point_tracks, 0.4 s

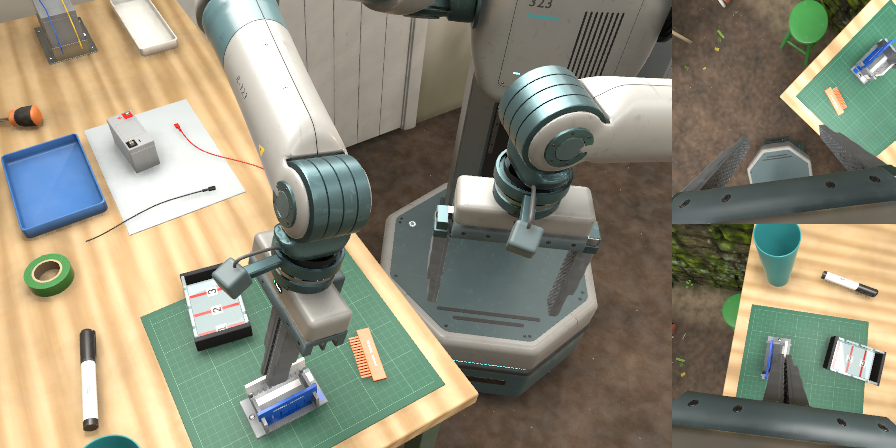R -70 168 701, -22 74 64, -49 -65 58, 3. L 184 83 713, 0 67 75, -99 -11 10, 128. Camera 695, 0 -67 -74
0: (292.9, 300.3, 0.625)
1: (278.4, 376.9, 0.695)
2: (269.9, 361.2, 0.708)
10: (514.5, 226.0, 0.623)
11: (428.7, 286.8, 0.720)
12: (557.4, 301.7, 0.705)

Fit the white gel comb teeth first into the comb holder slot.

0: (294.1, 303.5, 0.629)
1: (279.0, 378.4, 0.700)
2: (271.5, 364.5, 0.711)
10: (514.6, 225.8, 0.623)
11: (428.6, 286.6, 0.720)
12: (557.3, 301.7, 0.705)
